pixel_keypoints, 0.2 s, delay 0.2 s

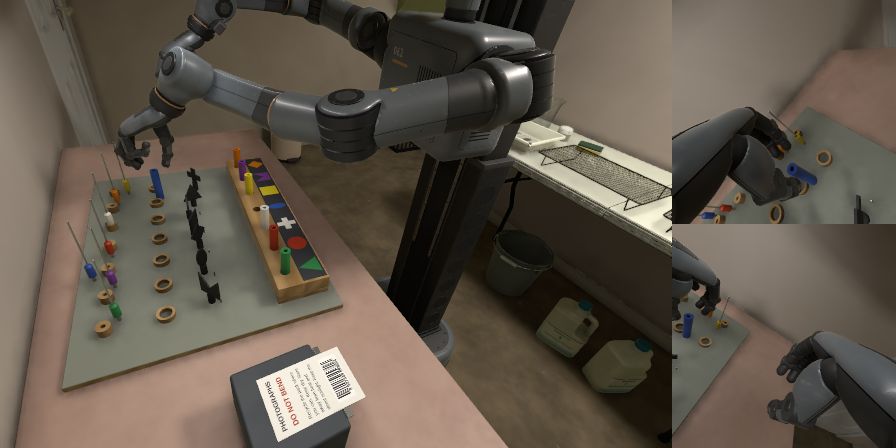R -391 -347 875, -10 79 60, -94 13 -33, 34, tips 16 21 123, 26 72 124, 6 73 125, -13 40 67. L -405 -139 751, -10 79 61, 98 -2 19, 39, tips 16 -19 124, 26 -74 125, 6 -74 124, -13 -40 66. Base. Camera 1315, 10 -79 -60

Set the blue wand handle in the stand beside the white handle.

R339218500361297501334297498t500500500i500500500m500500500r500500500 L303327505329408503303407505t500497500i499503500m500502500r500500500 B500500500
